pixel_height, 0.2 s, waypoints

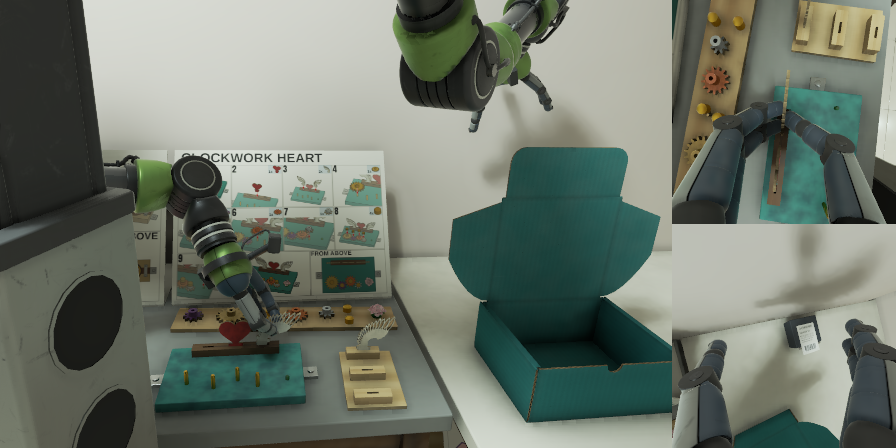R 356 115 1028, 34 81 48, 93 -37 -5, 126, tips 0 -75 146, 12 74 147, -12 74 147. L -91 400 666, 46 88 14, 16 7 -98, 0, tips 0 7 145, 12 -7 146, -12 -7 146. Base. Camera 463, 1 33 94, 100 -3 0

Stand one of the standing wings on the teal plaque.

R508113348 L267324063500500500500t500484493i500516492m500513494 B500500500
